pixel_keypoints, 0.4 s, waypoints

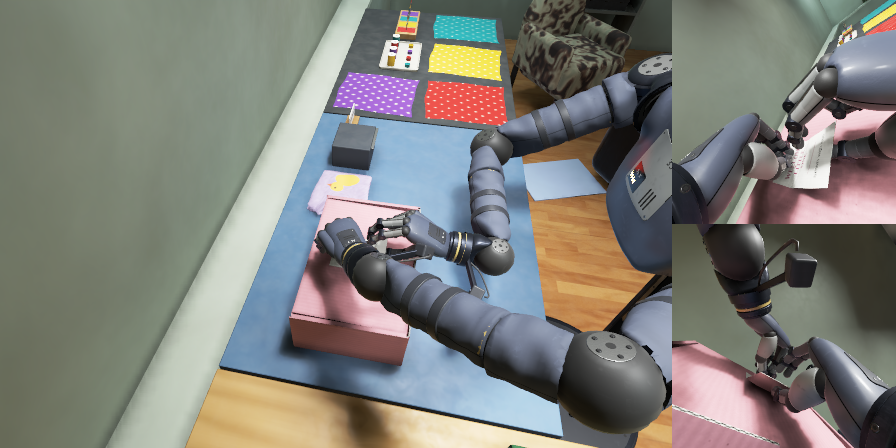R 80 43 828, -83 23 51, -50 -69 -52, 20, tips 15 29 124, 23 64 125, 6 65 125, -10 41 66, -21 39 59. L 14 50 850, -14 35 93, 33 90 -29, 0, tips 15 -43 123, 21 -52 126, 4 -50 125, -13 -51 122, -27 -53 109. Base. Camera 1588, -1 -68 -73

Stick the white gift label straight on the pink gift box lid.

R597512500545543502534520498t499500500i500500500m500499500r500500500l500500500 L516507503508546502504528504t504472484i498518491m500508495r500500500l500499500 B500500500
